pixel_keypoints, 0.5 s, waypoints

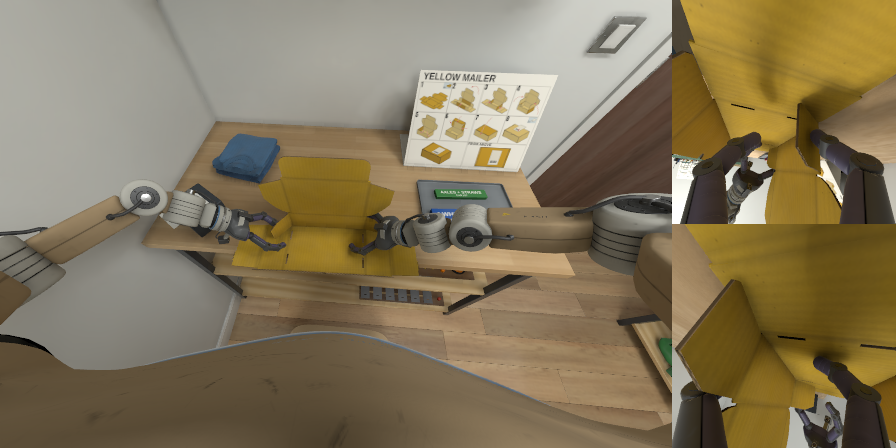R 64 26 664, -60 3 80, -34 90 -29, 67, tips 0 -42 146, 0 42 147. L -162 31 640, 70 27 66, -29 -74 61, 56, tips 0 38 146, 0 -34 146. Base. Head 5 57. Camera 601, 0 -54 -84

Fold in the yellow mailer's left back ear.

R552515509526493510516537509t500501500i500507501 L428495493462505490465529511t500494500i500504500 B500500500
